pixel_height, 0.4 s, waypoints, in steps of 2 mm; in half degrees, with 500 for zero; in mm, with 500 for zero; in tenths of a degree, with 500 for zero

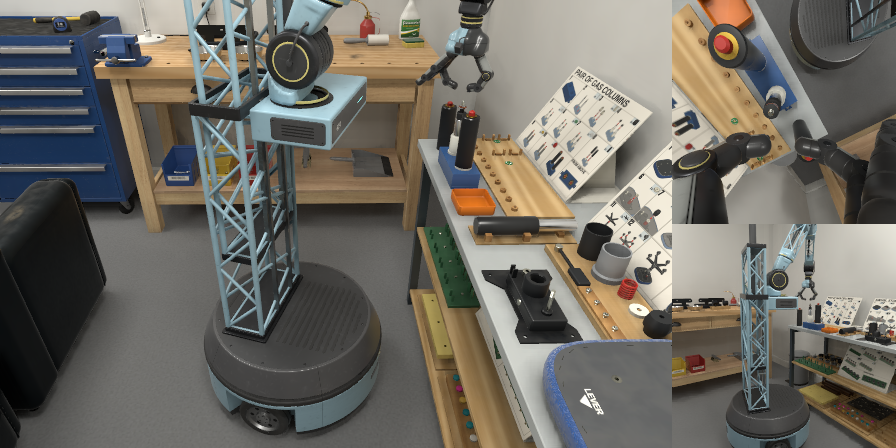R 375 450 1417, 0 100 0, -84 0 54, 27, tips 0 -27 157, 30 123 159, 0 23 159, -30 122 160. Base. Camera 1450, 0 55 84, 100 -1 0

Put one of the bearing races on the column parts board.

R462099489499501500485t500504499i500499501m500493498r500499500
